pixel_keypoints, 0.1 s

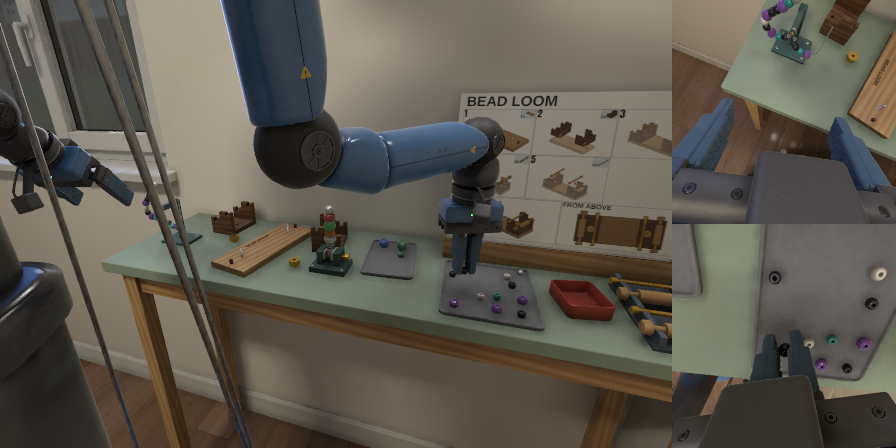R 233 75 649, 3 93 37, 100 -3 -1, 13. L -442 -52 666, 9 42 90, 99 2 -11, 94. Base. Camera 1197, -2 -93 -37

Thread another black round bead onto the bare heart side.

R630424477617522478629522478 L213401500 B500500500
